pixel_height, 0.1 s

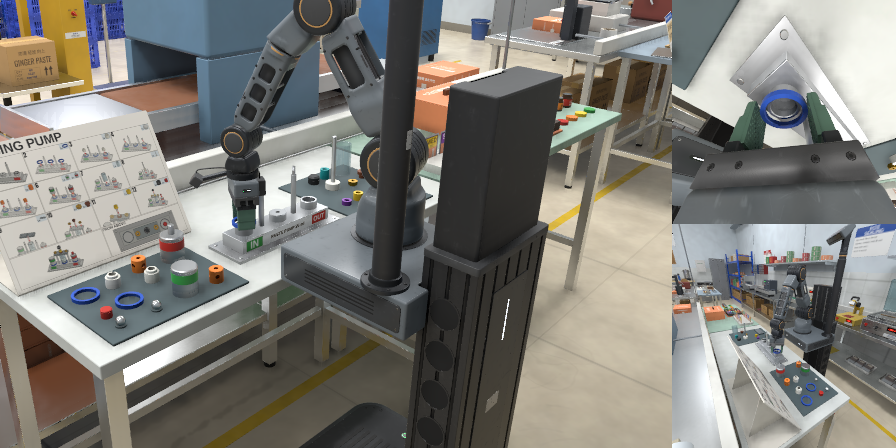R -182 662 1421, 1 100 0, -29 0 96, 53. Base. Camera 730, 2 43 90, 100 -4 0

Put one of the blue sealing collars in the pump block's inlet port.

R243222057500500500495 B500500500
